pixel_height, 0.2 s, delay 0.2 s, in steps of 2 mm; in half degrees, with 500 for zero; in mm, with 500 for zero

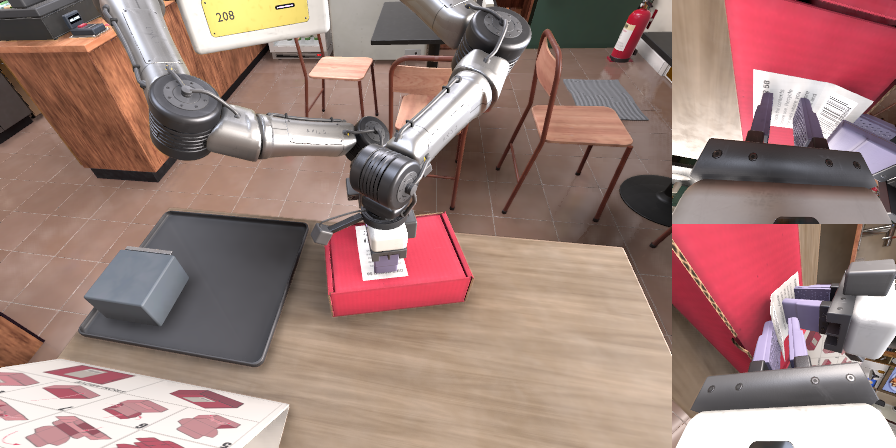R 36 467 438, 6 45 -89, 3 -89 -45, 14. L 42 477 370, 0 100 -2, -8 2 100, 28. Camera 1434, -6 72 69, 100 8 0

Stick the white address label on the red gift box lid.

R364204492504491501501 L382252482499500500501
